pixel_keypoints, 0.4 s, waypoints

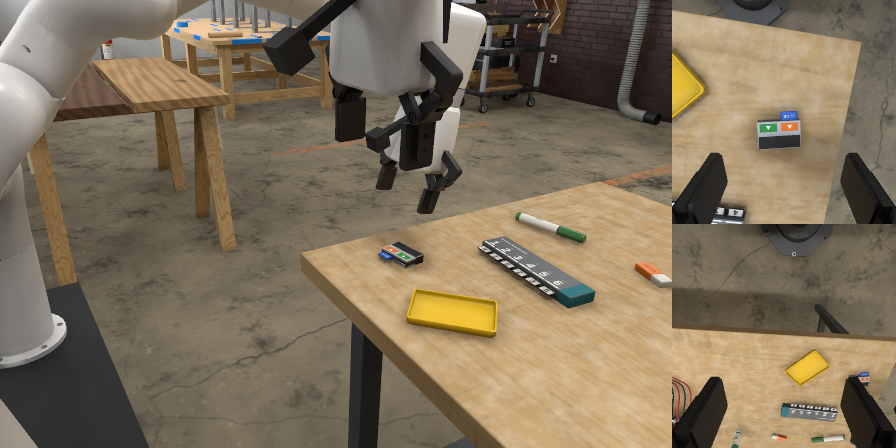R 40 -76 490, -1 91 42, -54 -36 76, 89. L 109 -48 865, -25 91 33, -59 -42 69, 89. Camera 435, 1 -91 -42

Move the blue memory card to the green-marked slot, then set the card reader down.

R551158500 L594400563550488546598522548
